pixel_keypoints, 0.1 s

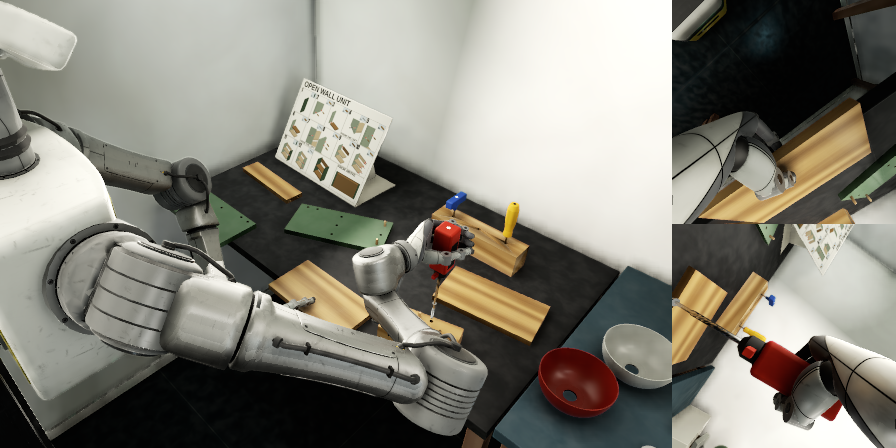R 277 48 1102, 100 8 5, 1 -62 78, 0, tips 17 39 130, 24 58 132, 6 48 130, -10 54 128. L -65 207 1332, 72 -42 56, 1 -79 -61, 10, tips 16 -36 134, 21 -62 135, 6 -63 135, -11 -63 132. Base. Camera 1736, 0 -79 -61

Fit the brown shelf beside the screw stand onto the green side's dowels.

R574526499631537500629528500t490520494i498489496m500498498r500498500 L437657500474616502474624497t504467484i500521491m500511495r500506497 B500500500
